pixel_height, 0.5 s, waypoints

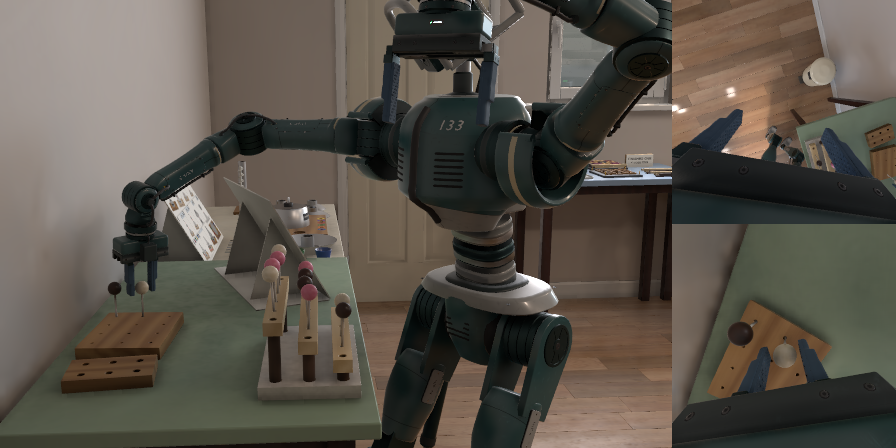R -440 473 1581, -9 99 10, 75 0 67, 40. L 120 59 918, -11 98 -18, -88 -1 47, 110. Base. Camera 567, 0 21 98, 100 2 0

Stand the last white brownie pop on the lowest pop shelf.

R140287094500500501487 L434113508 B500500500
